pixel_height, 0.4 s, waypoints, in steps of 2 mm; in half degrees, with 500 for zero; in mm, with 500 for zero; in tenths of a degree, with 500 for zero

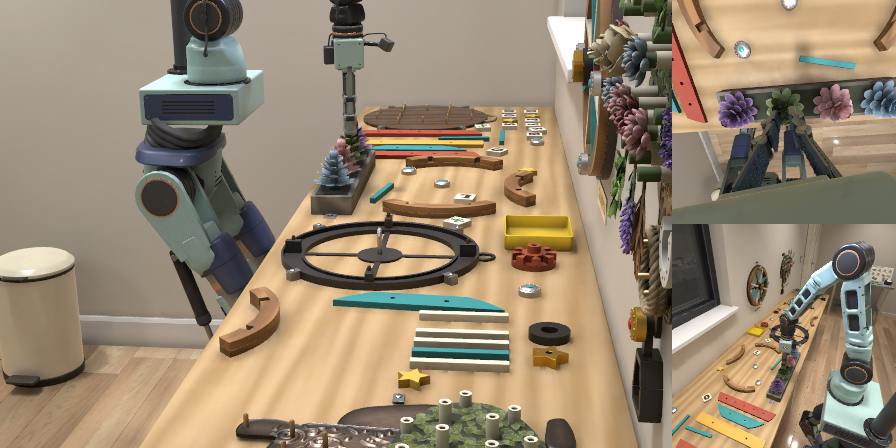R 18 440 2194, 0 100 0, 4 0 -100, 16. Base. Camera 1368, -1 29 96, 100 3 0

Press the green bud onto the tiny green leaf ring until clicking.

R349126460500500500494
